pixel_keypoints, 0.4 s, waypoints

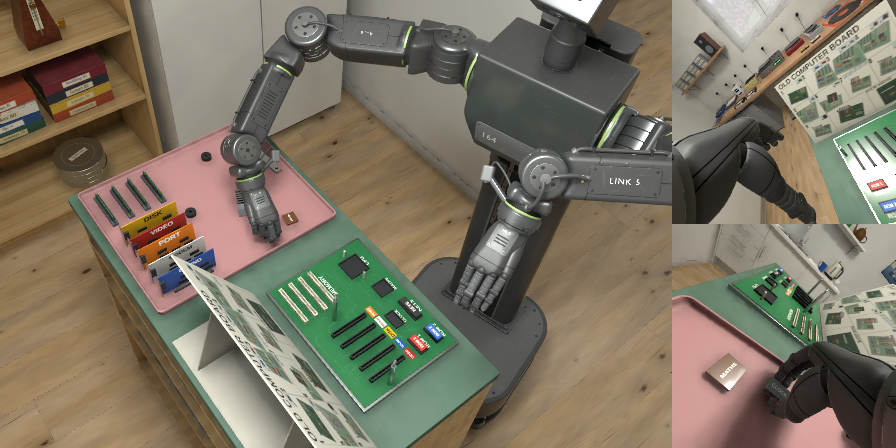R -151 16 1497, -4 63 78, 49 69 -53, 20, tips 13 22 104, 20 55 105, 5 55 106, -8 34 55, -18 33 51. L 225 89 1062, -4 63 78, 61 -60 52, 81, tips 13 10 103, 18 -89 104, 3 -90 105, -11 -90 102, -24 -88 86. Base. Camera 1202, 4 -63 -78

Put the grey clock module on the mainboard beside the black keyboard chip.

R430458502431506498434515505t500505500i500495499m500496499r500500500l500500500 L656512500654552500623612500 B500500500
